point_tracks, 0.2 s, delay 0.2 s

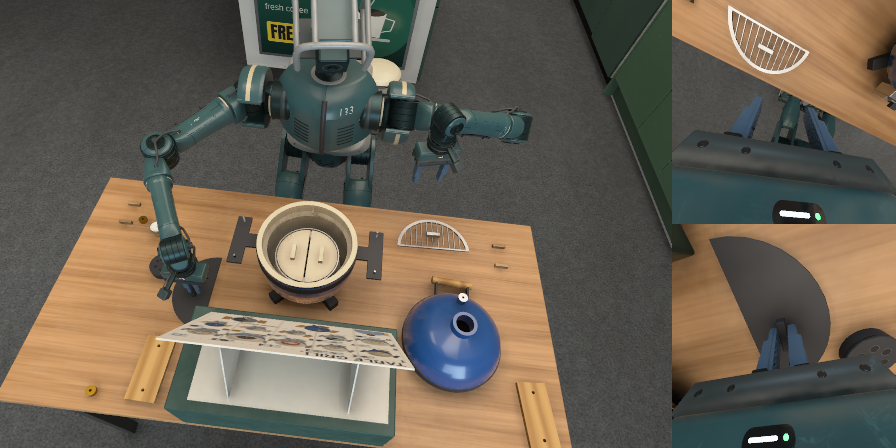R -395 180 1179, -4 56 83, -99 -11 2, 12. L 252 -129 1161, -7 55 83, -99 9 -14, 58. Base. Camera 1879, 5 -55 -83
0: (182.8, 266.8, 1.080)
1: (199.3, 288.0, 1.178)
2: (188.0, 286.6, 1.179)
10: (438.2, 145.2, 1.061)
11: (412.8, 177.1, 1.155)
12: (440.1, 175.0, 1.166)
base: (0.000, 0.000, 0.000)

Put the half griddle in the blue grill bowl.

0: (182.0, 265.2, 1.074)
1: (196.6, 286.4, 1.173)
2: (189.3, 285.5, 1.174)
